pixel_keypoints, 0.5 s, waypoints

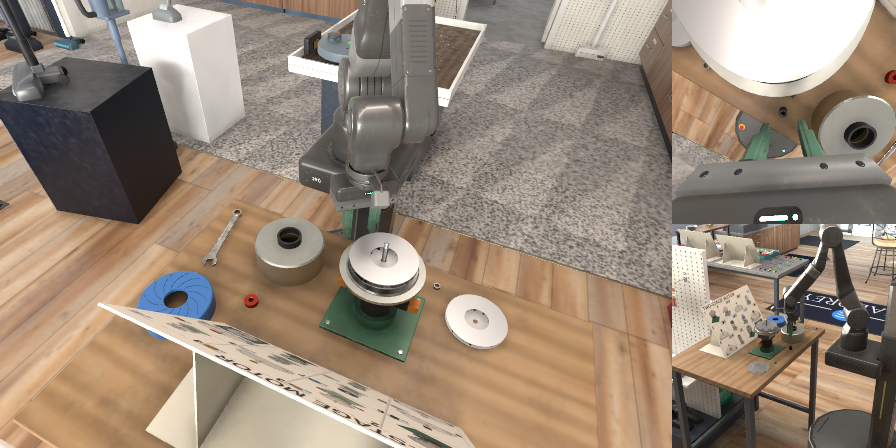R 45 9 735, -4 72 69, -96 16 -22, 38. Base. Camera 614, 4 -72 -69

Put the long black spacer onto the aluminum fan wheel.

R527441535535508534508518529 B500500500
